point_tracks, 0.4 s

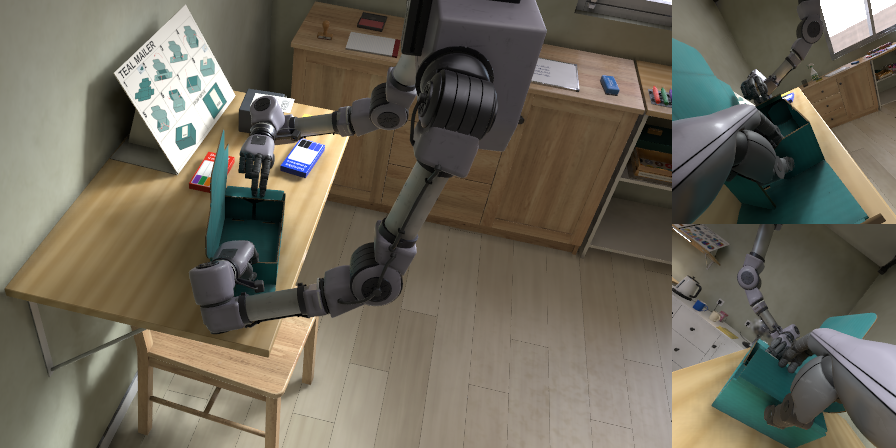R -180 -79 1692, -12 99 4, 1 4 -100, 57, tips 15 11 124, 24 82 126, 5 83 125, -11 40 66, -27 38 60. L -182 107 1549, 16 46 87, -7 89 -46, 0, tips 16 -43 123, 21 -56 125, 5 -53 126, -12 -43 55, -28 -40 49. Base. Camera 2133, 10 -75 -66
0: (265.1, 139.8, 1.687)
1: (260.8, 190.0, 1.730)
2: (257.8, 189.8, 1.653)
3: (0.015, 0.011, 0.124)
4: (0.024, 0.082, 0.126)
5: (0.005, 0.083, 0.125)
6: (-0.011, 0.040, 0.066)
7: (-0.027, 0.038, 0.060)
10: (236.2, 248.1, 1.444)
11: (251.1, 276.0, 1.544)
12: (252.1, 267.7, 1.553)
13: (0.016, -0.043, 0.123)
14: (0.021, -0.056, 0.125)
15: (0.005, -0.053, 0.126)
16: (-0.012, -0.043, 0.055)
17: (-0.028, -0.040, 0.049)
base: (0.000, 0.000, 0.000)

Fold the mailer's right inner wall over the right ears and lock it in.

0: (263.4, 149.5, 1.658)
1: (259.7, 198.5, 1.706)
2: (257.2, 201.7, 1.649)
3: (0.016, 0.024, 0.123)
4: (0.024, 0.076, 0.125)
5: (0.005, 0.077, 0.124)
6: (-0.011, 0.040, 0.063)
7: (-0.027, 0.038, 0.057)
10: (236.2, 250.1, 1.449)
11: (252.4, 277.9, 1.549)
12: (253.4, 269.3, 1.558)
13: (0.017, -0.058, 0.116)
14: (0.020, -0.045, 0.121)
15: (0.005, -0.042, 0.120)
17: (-0.027, -0.040, 0.051)
